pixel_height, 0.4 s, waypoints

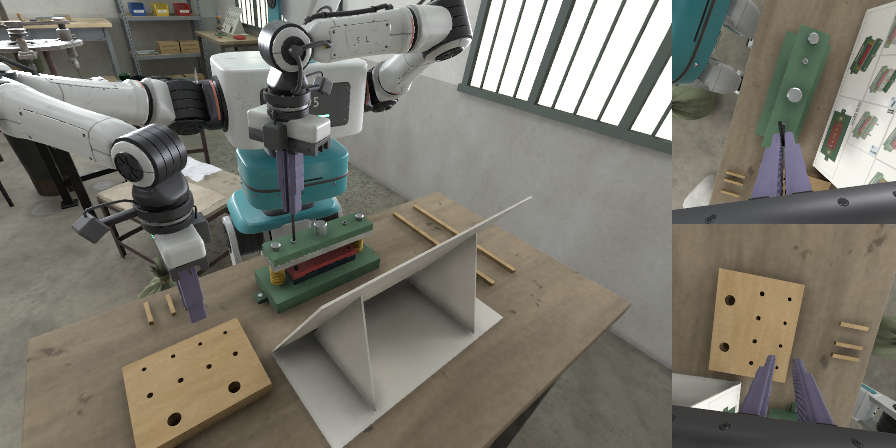R -211 431 371, -1 100 0, -59 0 81, 25. L -67 333 529, 0 100 0, 87 0 -49, 4. Base. Camera 539, 2 58 82, 100 -4 0

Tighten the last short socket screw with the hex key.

R193305108 L291206200500552500496 B500500500
